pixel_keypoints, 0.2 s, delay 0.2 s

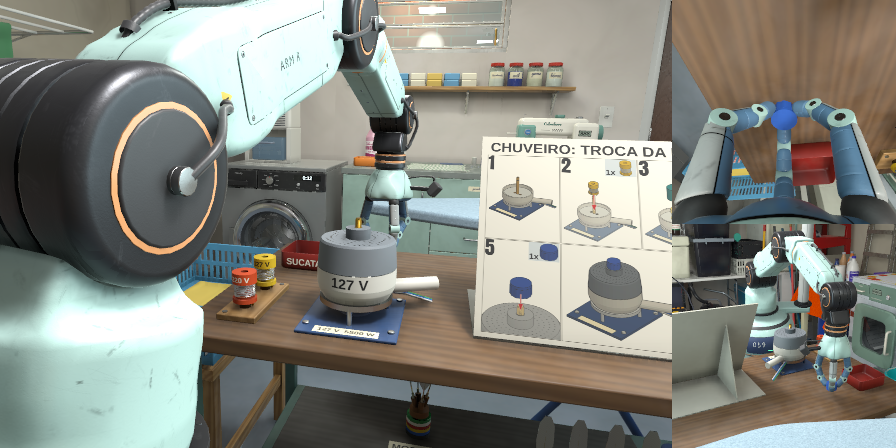R 101 38 925, -2 98 20, -77 11 -62, 23, tips 0 -19 146, 17 9 146, -17 10 146. Base. Camera 1079, 2 -98 -21

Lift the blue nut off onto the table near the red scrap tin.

R552459512554545508544548518t500512494i483492491m516490491
